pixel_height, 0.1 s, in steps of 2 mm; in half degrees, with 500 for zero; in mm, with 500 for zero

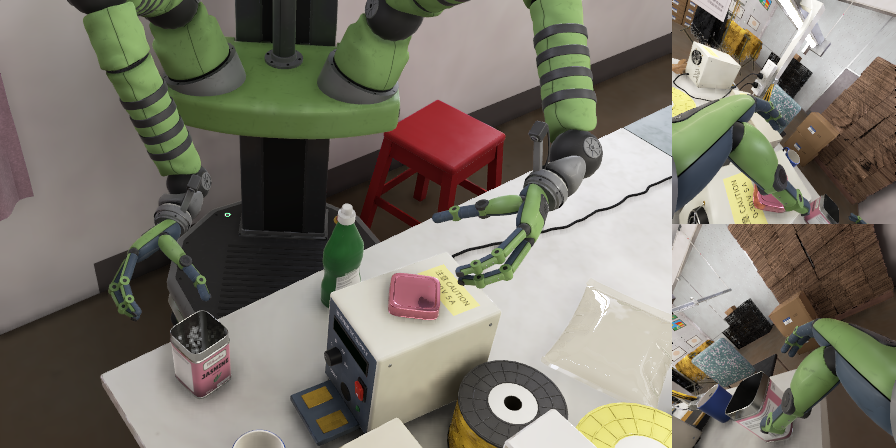R -219 938 866, 40 36 -84, -87 -12 -47, 102, tips 15 -17 143, 23 99 144, 6 100 144. L 205 732 806, -91 37 -18, -16 8 98, 115, tips 15 24 142, 23 -106 144, 6 -106 144. Camera 1795, 4 66 75, 100 -5 0

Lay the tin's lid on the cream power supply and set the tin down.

R160281443500500500501t500500500i500500500m500501501 L452243531500500500499t500500500i500500500m500499500
